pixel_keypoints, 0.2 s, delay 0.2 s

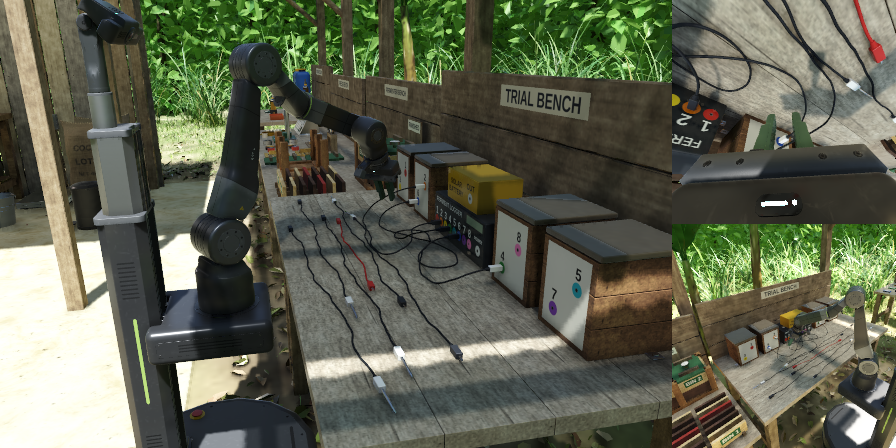R 155 -86 1612, 27 75 60, -82 -15 56, 23. Base. Camera 512, -3 -95 -30

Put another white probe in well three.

R528406534536452545523452532 B500500500
